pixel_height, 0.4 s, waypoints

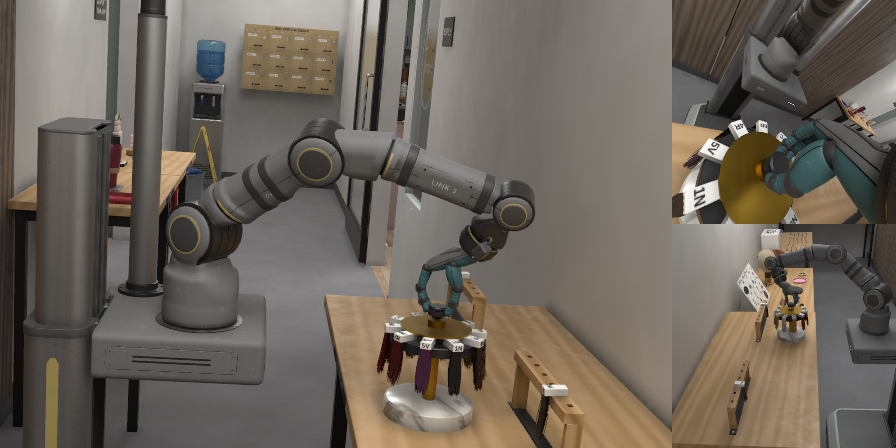R 201 407 1423, 0 100 0, -81 0 58, 25, tips 12 21 104, 18 58 105, 4 58 104. Base. Camera 594, 2 19 98, 100 -8 0

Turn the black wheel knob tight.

R436307187500598499485t502515496i500492498m500497499 B500500500
